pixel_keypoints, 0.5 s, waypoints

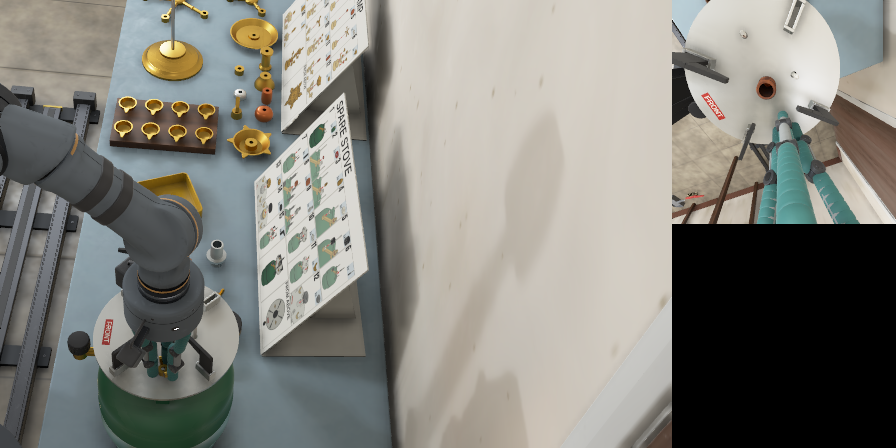R -241 199 1258, -14 64 76, 91 -21 35, 16. Camera 1391, 15 -64 -76

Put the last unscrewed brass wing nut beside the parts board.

R327636498320716497337698499
